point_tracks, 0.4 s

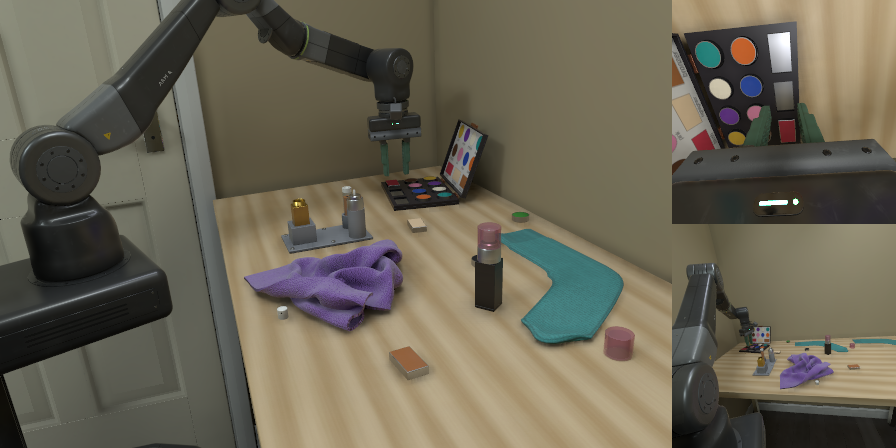R 135 -123 1271, 9 94 34, -99 10 -3, 33. Base. Camera 391, -8 -94 -34
0: (392.4, 114.9, 1.230)
1: (406.8, 167.2, 1.271)
2: (383.3, 169.6, 1.270)
base: (0.000, 0.000, 0.000)

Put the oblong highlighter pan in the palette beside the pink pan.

0: (400.8, 120.2, 1.141)
1: (415.9, 176.3, 1.183)
2: (390.8, 178.9, 1.181)
